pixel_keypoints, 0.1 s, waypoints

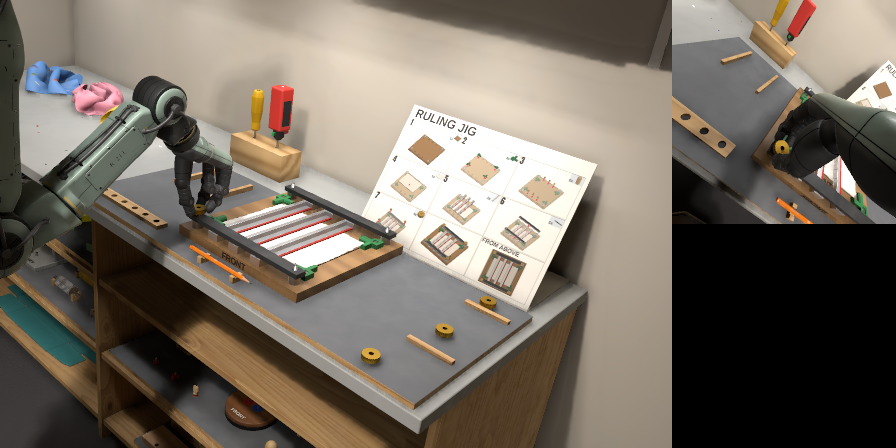R -270 -37 1350, -13 90 41, 57 -27 78, 21, tips 19 36 149, 32 76 150, 8 77 150, -13 49 73. Base. Camera 1406, 12 -90 -42

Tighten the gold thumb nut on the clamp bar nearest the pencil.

R365384499355471508369469492t502510498i499494498m500494498r500501495 B501500500
